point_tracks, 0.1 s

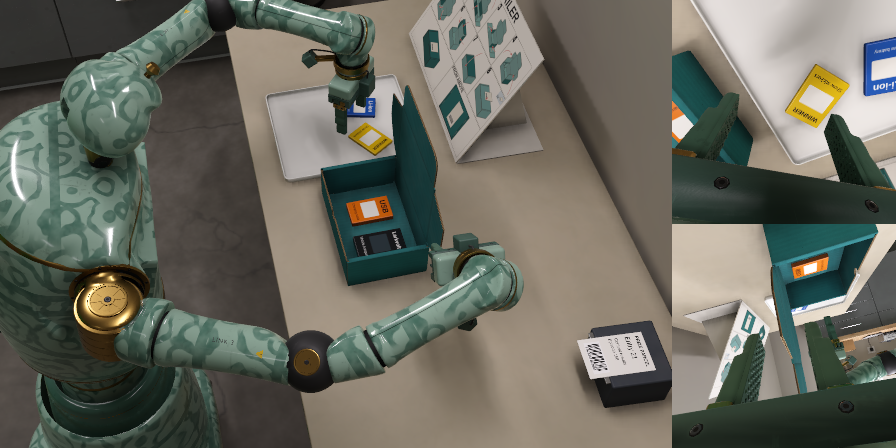R 190 41 1579, -18 -22 96, -98 14 -15, 36. L 32 -222 1910, 1 62 79, 46 -70 54, 75. Base. Camera 1483, -2 -62 -79
0: (471.3, 266.7, 1.464)
1: (464.7, 245.2, 1.583)
2: (432.4, 250.1, 1.575)
10: (350.5, 69.2, 1.816)
11: (361.0, 98.5, 1.936)
12: (339.9, 128.6, 1.885)
base: (0.000, 0.000, 0.000)

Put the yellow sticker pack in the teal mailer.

0: (471.7, 267.1, 1.464)
1: (465.0, 245.6, 1.583)
2: (432.8, 250.5, 1.575)
10: (356.9, 60.7, 1.855)
11: (370.2, 91.2, 1.973)
12: (342.2, 117.2, 1.928)
